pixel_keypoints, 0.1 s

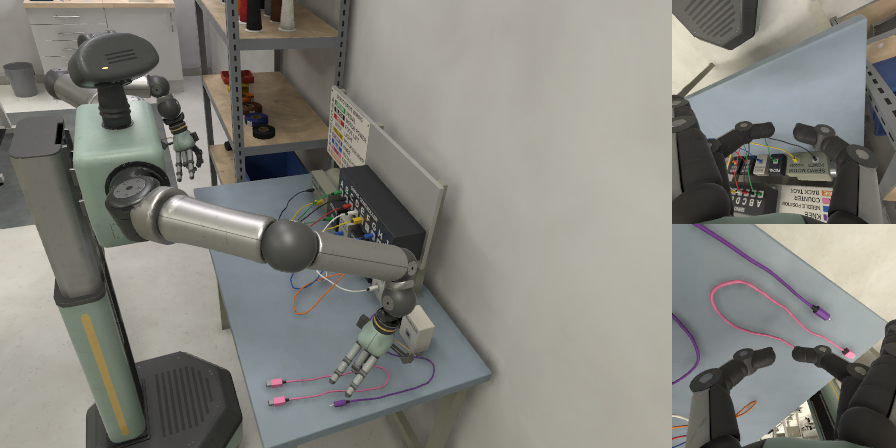R 63 348 1135, -32 78 53, -54 31 -78, 16, tips 0 -18 129, 23 102 129, 0 16 130, -23 103 129. L -509 -202 1690, 29 85 44, 14 -50 86, 18, tips 0 19 129, 23 -101 131, 0 -17 130, -23 -96 135. Base. Camera 1020, 8 -81 -59

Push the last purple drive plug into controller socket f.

R540667492525711489521722493t500500500i500500500m500500501r500500500 L348371500t500499499i500497497m500500500r500495496 B500500500
